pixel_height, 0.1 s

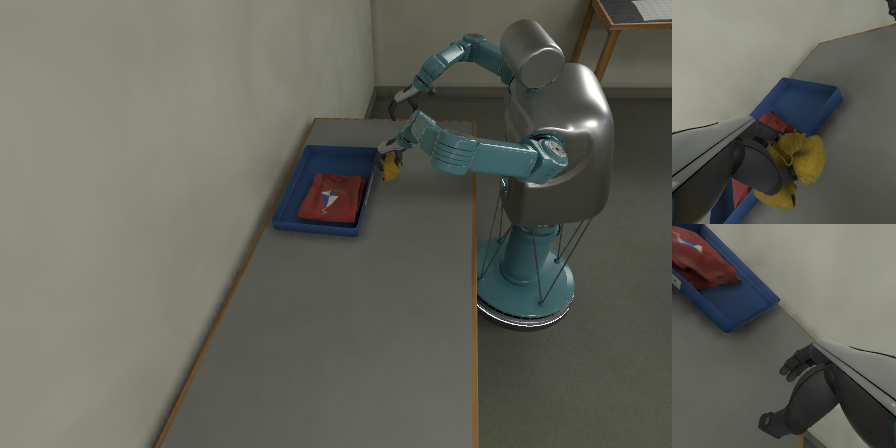R 172 865 1397, 0 100 -1, -97 0 22, 61, tips 15 9 124, 21 85 125, 4 84 125. L 87 865 1083, 0 100 -1, 92 0 -38, 4, tips 17 -37 123, 29 -55 125, 3 -58 125. Base. Camera 962, -9 72 69, 99 12 0

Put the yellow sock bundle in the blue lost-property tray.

R403116097500500500501t500500500i500500500m500500500 L389167097500500500496t502468484i490518491m501511495 B508497500
